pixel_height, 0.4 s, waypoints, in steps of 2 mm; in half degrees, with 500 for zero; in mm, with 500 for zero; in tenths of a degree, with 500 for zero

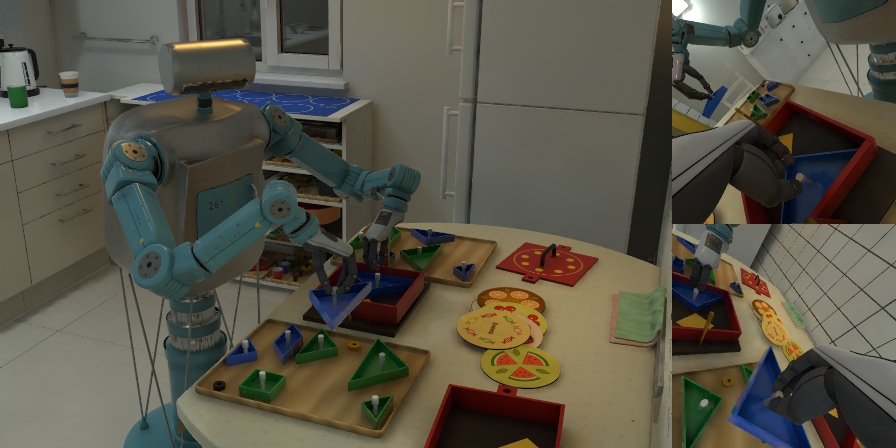R -8 661 1405, 0 100 0, 98 0 20, 5, tips 16 38 124, 23 58 125, 7 57 125. L 101 770 1778, 3 100 5, 55 -6 83, 20, tips 15 -29 124, 24 -65 125, 6 -65 125. Base. Camera 1614, 0 35 94, 100 1 0

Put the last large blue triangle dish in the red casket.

R356261482501500499495t501508498i499496499m500496498 L378225464499483501501t500501500i500500500m500499500 B500500500
